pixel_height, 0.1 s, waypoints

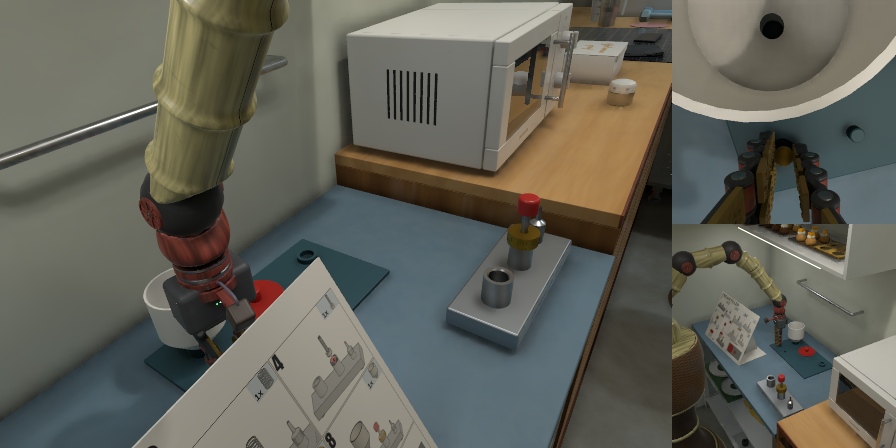R -176 489 418, 0 100 0, 75 -1 66, 16. Base. Camera 524, -4 53 85, 100 8 0

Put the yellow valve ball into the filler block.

R240357057501499500496
